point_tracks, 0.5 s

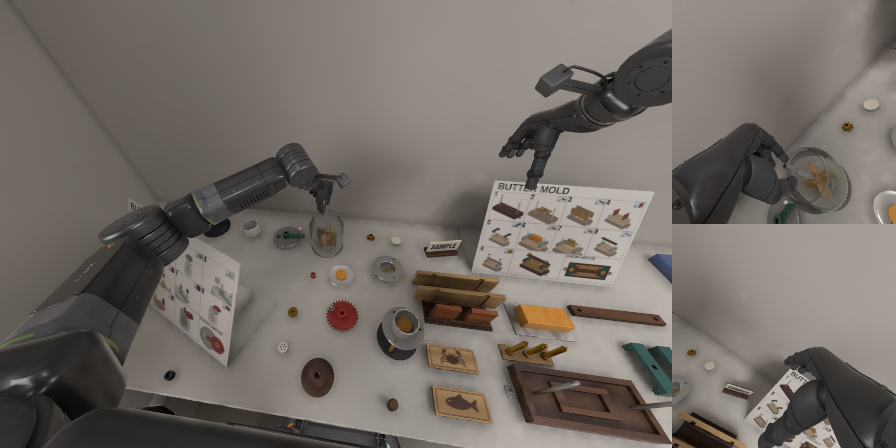R 371 -117 456, 0 70 72, 13 -71 69, 96, tips 15 -12 123, 21 106 124, 4 106 125, -13 107 122, -28 104 102. L -35 -56 684, 0 70 72, -35 67 -65, 11, tips 15 -28 125, 15 -65 126, 6 -43 74, -10 -40 66, -21 -39 59. Base. Head 7 46. Camera 650, 0 -69 -72
0: (559.5, 101.5, 0.370)
1: (530.7, 182.2, 0.416)
2: (505.9, 151.4, 0.496)
3: (0.015, -0.012, 0.123)
4: (0.021, 0.106, 0.124)
5: (0.004, 0.106, 0.125)
6: (-0.013, 0.107, 0.122)
7: (-0.028, 0.104, 0.102)
10: (322.0, 170.8, 0.598)
11: (321.6, 208.0, 0.674)
12: (325.5, 201.6, 0.695)
13: (0.015, -0.028, 0.125)
14: (0.015, -0.065, 0.126)
15: (0.006, -0.043, 0.074)
16: (-0.010, -0.040, 0.066)
17: (-0.021, -0.039, 0.059)
base: (0.000, 0.000, 0.000)
head: (0.124, 0.799)

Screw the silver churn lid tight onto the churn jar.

0: (559.6, 101.5, 0.370)
1: (530.6, 182.2, 0.416)
2: (505.9, 151.4, 0.496)
10: (321.8, 160.7, 0.576)
11: (321.4, 200.3, 0.652)
12: (325.5, 193.9, 0.673)
15: (0.006, -0.044, 0.074)
head: (0.124, 0.796)
